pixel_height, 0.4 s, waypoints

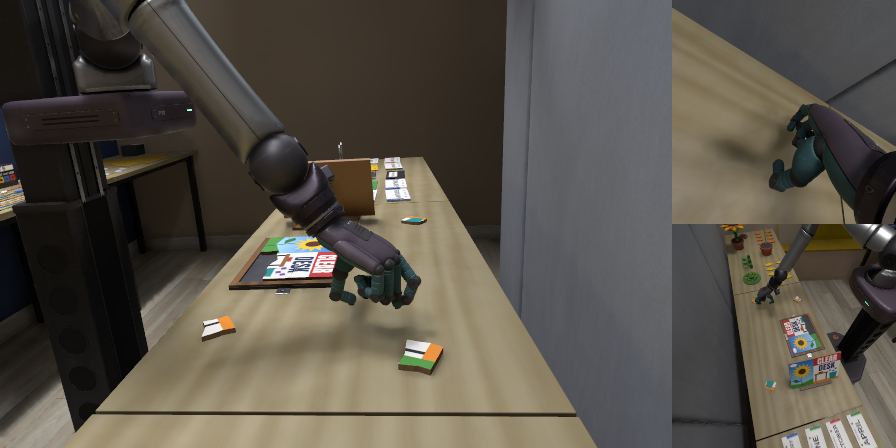R 33 289 579, 0 100 3, 96 1 -29, 32, tips 16 14 108, 16 79 109, 6 43 74, -10 40 66, -21 39 60. Base. Camera 319, -2 27 96, 100 7 0

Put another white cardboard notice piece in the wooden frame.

R418345017497504501500t500500500i500500500m500500500r500500499l500500500 B500500501
